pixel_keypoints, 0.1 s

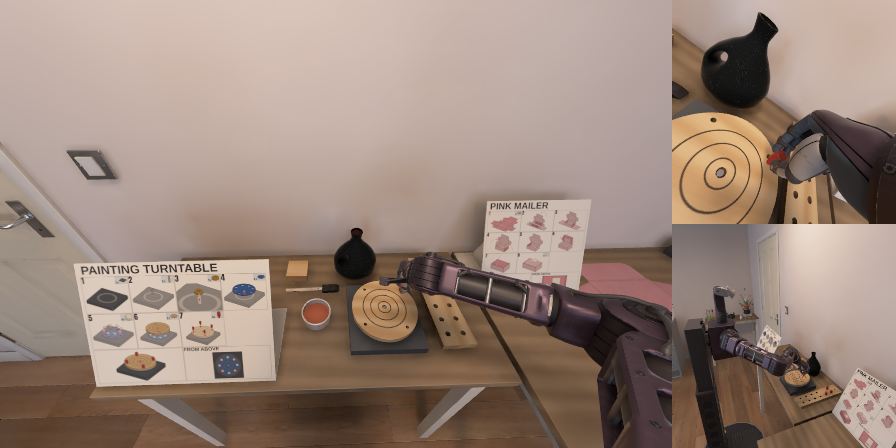R 182 169 631, 1 77 64, 16 -64 75, 8, tips 13 28 104, 20 48 106, 6 49 105, -8 34 49, -18 34 44. Base. Camera 643, 0 -78 -62

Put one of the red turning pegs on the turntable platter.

R557563443550612454549603446t501513495i498493498m500493497r500501499l500501499
